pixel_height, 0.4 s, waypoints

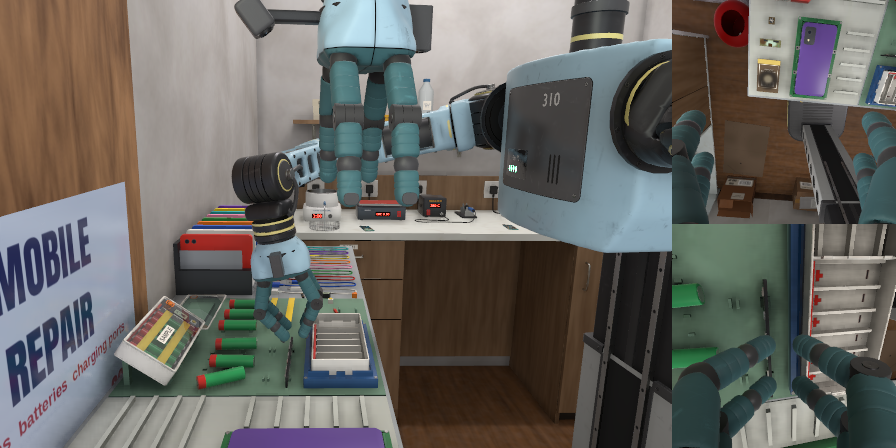R -58 289 668, 18 98 1, 98 -18 2, 12, tips 19 -14 131, 19 14 131, -19 14 131, -19 -14 131. L 20 37 371, 0 100 0, -12 0 99, 112, tips 19 66 131, 19 -66 131, -19 -66 131, -19 66 131. Base. Camera 351, 0 20 98, 100 -1 0

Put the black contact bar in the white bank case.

R287352019500500497501i500500500m500500500r500499500 L361174314 B500500500
